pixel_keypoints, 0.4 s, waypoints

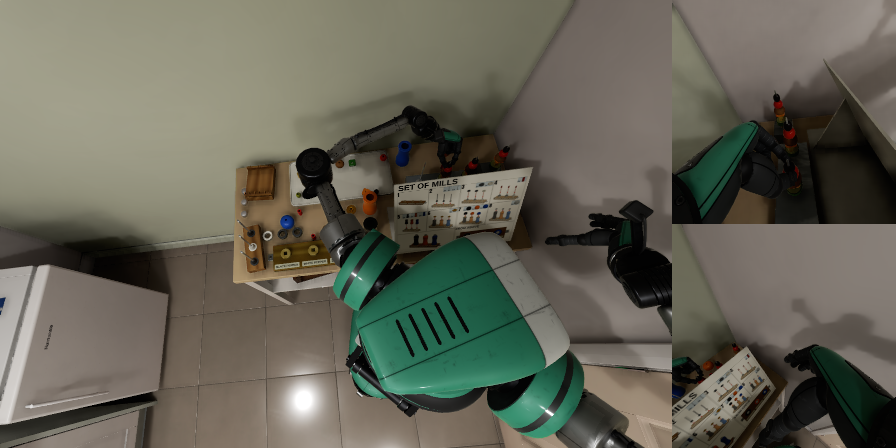R 488 12 628, -25 -10 96, 91 -37 19, 96, tips 15 -12 123, 21 106 124, 4 106 125, -13 107 122, -28 104 102. L 376 -204 1013, 25 71 66, -92 39 -7, 6, tips 16 -30 125, 16 -58 126, 7 -44 65, -10 -42 57, -22 -41 52. Base. Camera 1070, -9 -36 -93

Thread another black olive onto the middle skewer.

R807520500714524499757492500t500500500 L609350501605404500614397501t500503500i500496500m500500500r500500501l500500500 B500500500
